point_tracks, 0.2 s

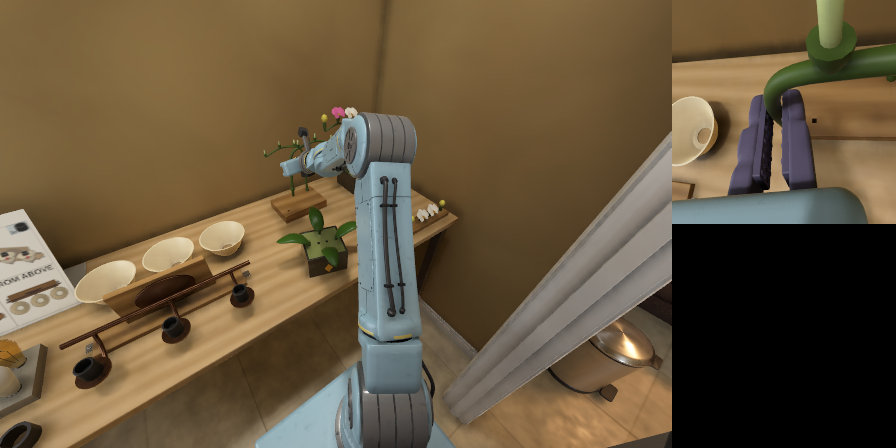R -150 -201 870, -67 -10 73, 70 -42 58, 8. Camera 696, 0 -75 -66
0: (312.3, 160.8, 0.782)
1: (287.3, 164.5, 0.862)
2: (293.9, 162.2, 0.878)

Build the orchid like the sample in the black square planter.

0: (319.7, 164.7, 0.740)
1: (295.1, 167.4, 0.826)
2: (300.3, 165.6, 0.837)
